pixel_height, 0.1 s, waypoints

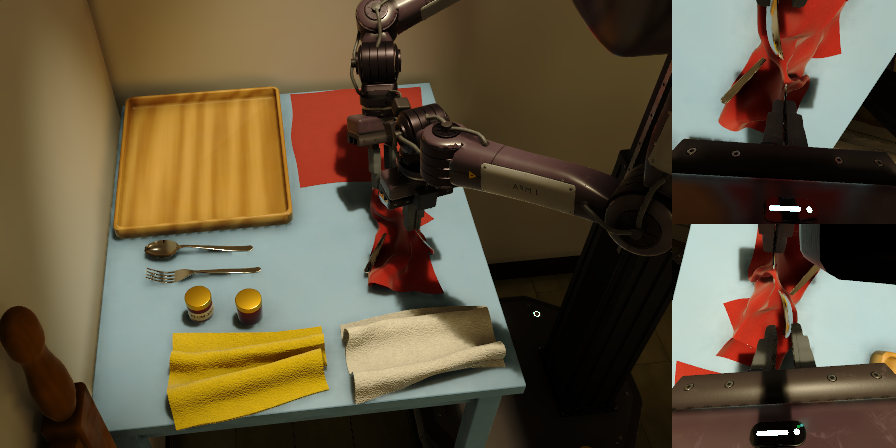R 84 959 941, 6 86 -50, -90 -17 -40, 16. L 130 960 844, 0 100 0, 94 0 33, 2. Base. Camera 1039, 0 75 66, 100 0 0

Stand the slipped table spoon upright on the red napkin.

R382180081500499500492 L411221078500502500502 B500501500
